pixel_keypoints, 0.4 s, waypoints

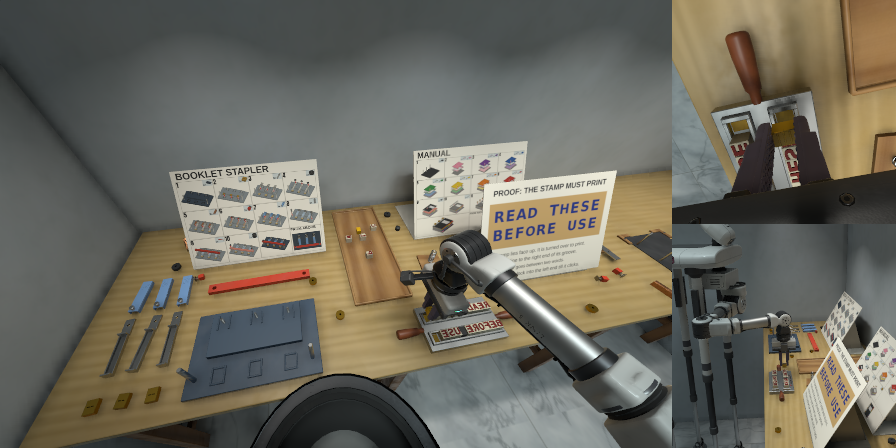R 232 211 579, 0 73 69, -18 -68 71, 19. Base. Camera 1418, 0 -73 -69

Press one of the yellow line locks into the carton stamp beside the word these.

R608588508594634519590622495 B500500500
